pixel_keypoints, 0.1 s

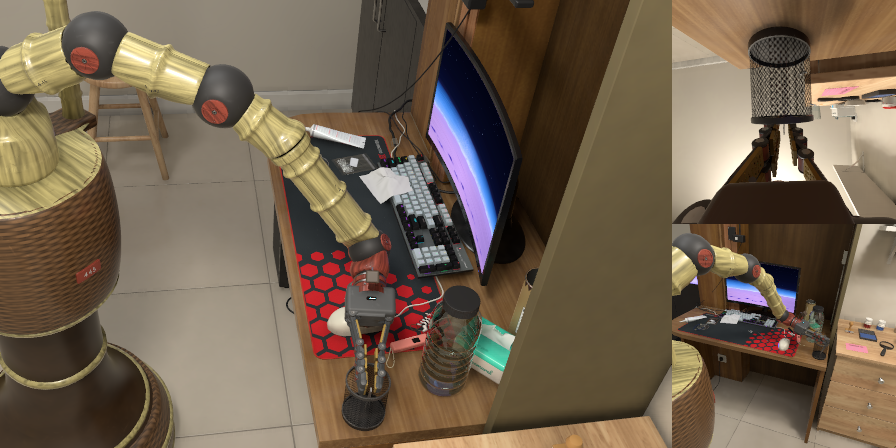R 61 276 1347, -2 82 -57, 100 6 5, 13. Camera 1193, 7 -76 -65

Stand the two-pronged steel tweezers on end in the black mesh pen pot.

R534617499523706499546708499
